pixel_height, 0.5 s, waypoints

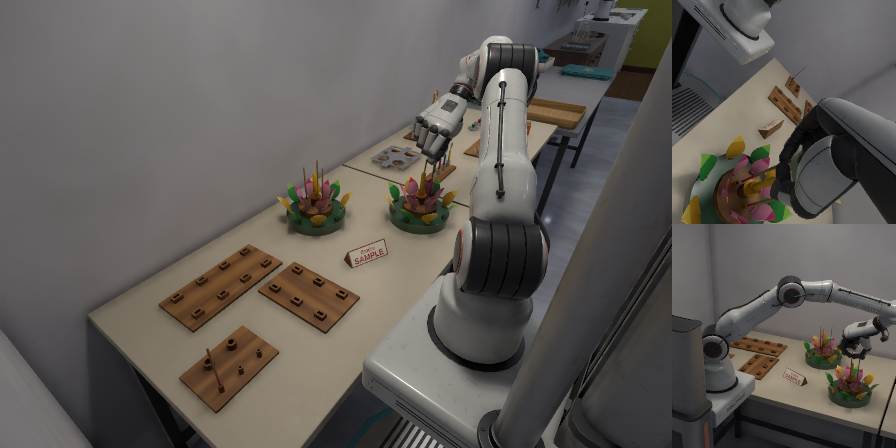R 284 490 1019, -20 98 2, -60 -11 -79, 0, tips 25 53 155, 26 75 157, 9 63 94, -14 59 84, -31 58 76. Base. Camera 698, 0 57 82, 100 1 0

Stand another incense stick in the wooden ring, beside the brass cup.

R431164202500500500500t501504499i500497499m500500500r500500500l501500500
